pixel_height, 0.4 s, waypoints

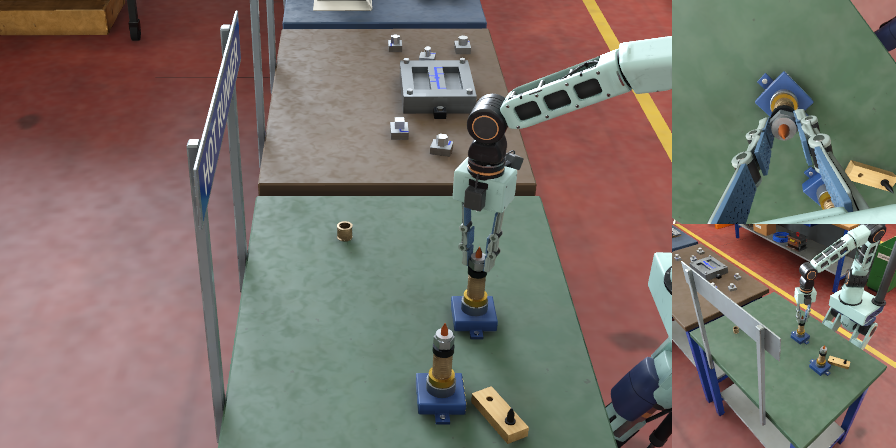R 252 1034 1474, 1 100 1, 86 0 -51, 29. Base. Camera 1179, 0 55 84, 100 1 0

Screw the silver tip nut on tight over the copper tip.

R478254147501597502472 B500500500
